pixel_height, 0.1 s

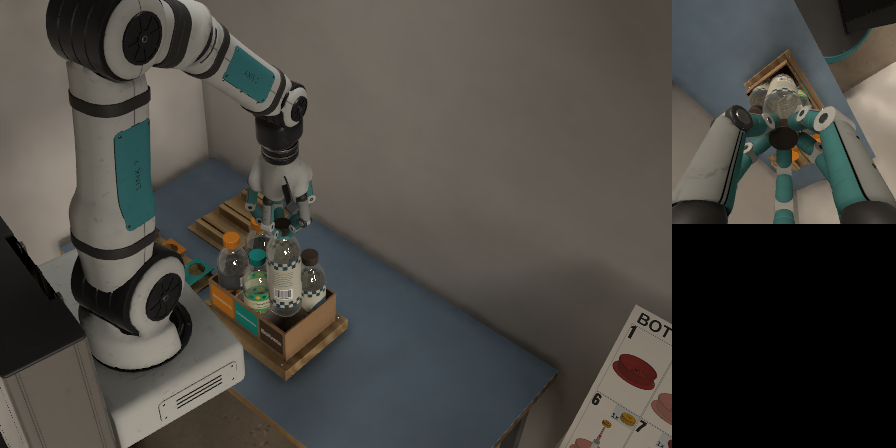R -71 959 1060, 0 100 0, -75 0 66, 26, tips 0 -20 146, 19 -6 146, 12 17 147, -12 17 146, -20 -7 146. Base. Camera 1294, 2 67 74, 100 -2 0

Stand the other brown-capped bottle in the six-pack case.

R281226329500500500485t500510495i487504493m490487491r508488493l514505493
